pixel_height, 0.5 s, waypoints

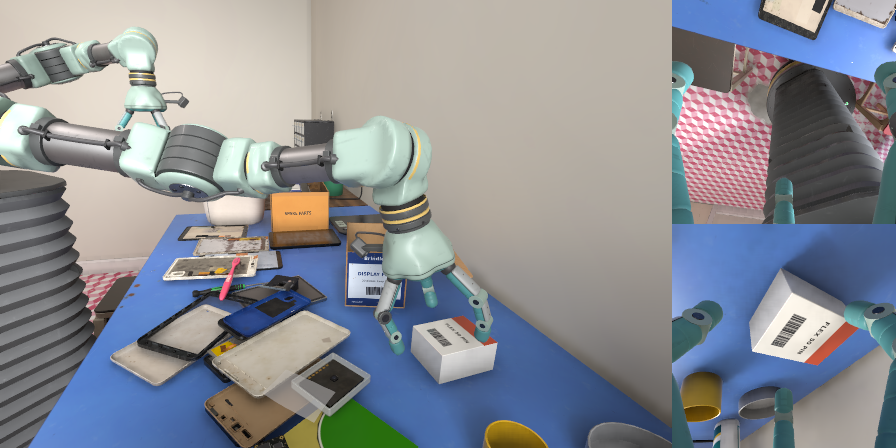R 140 270 423, 32 95 1, 88 -30 35, 104, tips 0 -61 147, 52 30 147, -52 30 147. L -483 93 954, 0 100 0, 86 0 -51, 142, tips 0 82 147, 71 -41 147, -71 -41 147. Camera 340, 1 30 96, 100 -2 0

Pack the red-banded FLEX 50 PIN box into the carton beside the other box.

R435338044500500500495t500504500i497499500m503499500 L151146247500500500500
